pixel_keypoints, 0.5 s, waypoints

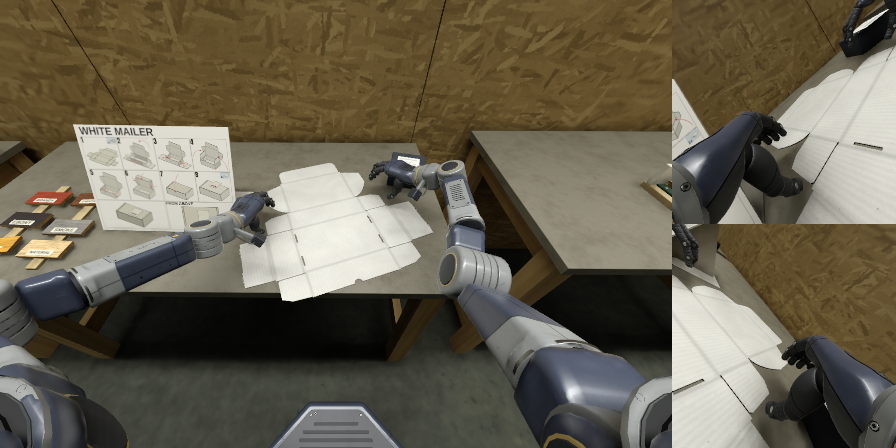R 150 -124 831, -32 36 87, -64 -77 8, 70, tips 15 5 124, 21 90 125, 4 89 125, -12 90 122, -28 92 108. L -211 -20 758, 14 25 96, -25 95 -22, 70, tips 15 -4 124, 21 -90 126, 4 -89 125, -12 -90 122, -28 -92 108. Base. Head 0 48. Camera 590, 0 -67 -74

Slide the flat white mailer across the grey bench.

R562420521552464519535433521t500500500m500500500r500500500l500500500 L411471502426509503434472501t500500500i500500499m500500500r500500500l500500500 B500500500
